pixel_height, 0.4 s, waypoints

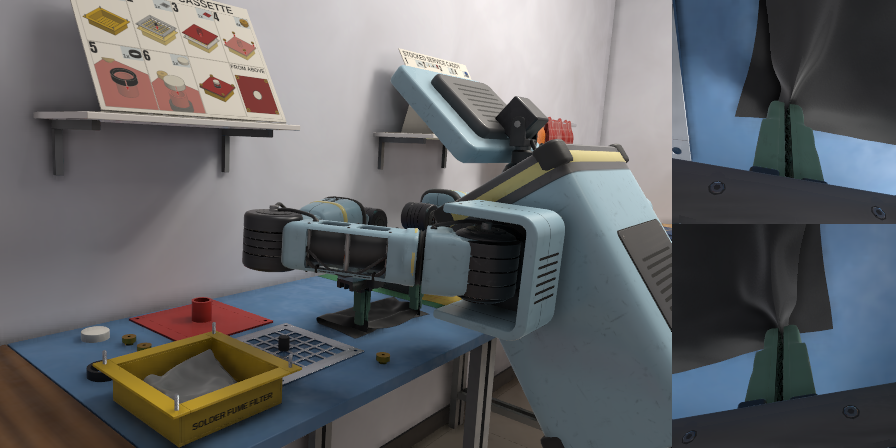R 206 378 1280, 1 100 0, 75 -1 66, 2. L 70 378 1152, 0 100 0, 73 0 69, 2. Base. Camera 410, 1 15 99, 100 -4 0

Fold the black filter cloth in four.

R414308018500498500498 L362323019500500500498 B500500500
